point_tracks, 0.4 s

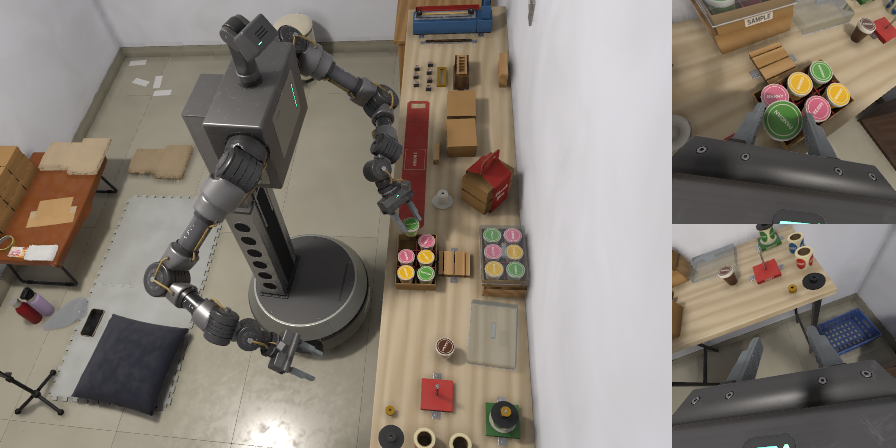R -62 397 1579, 83 47 29, -28 81 -52, 63. L 244 -3 1836, 54 81 22, -75 59 -29, 53. Camera 2461, -13 -57 -81
0: (276.0, 346.8, 1.544)
1: (317.2, 350.7, 1.600)
2: (308.4, 378.3, 1.557)
10: (390.6, 191.9, 1.810)
11: (401.8, 228.7, 1.826)
12: (417.8, 215.6, 1.847)

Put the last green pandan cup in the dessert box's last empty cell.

0: (276.0, 346.7, 1.544)
1: (317.2, 350.6, 1.600)
2: (308.4, 378.2, 1.557)
10: (387.6, 198.9, 1.799)
11: (398.3, 235.8, 1.815)
12: (414.2, 223.5, 1.835)
